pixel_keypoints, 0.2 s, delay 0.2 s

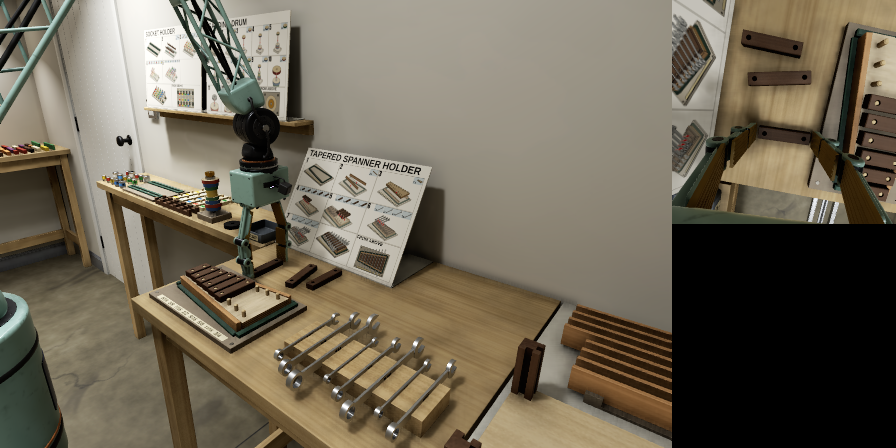R -179 94 1068, 1 94 35, -61 28 -74, 105. Base. Camera 481, -1 -94 -34

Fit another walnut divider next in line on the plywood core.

R426487500442545485418561516 B500500500
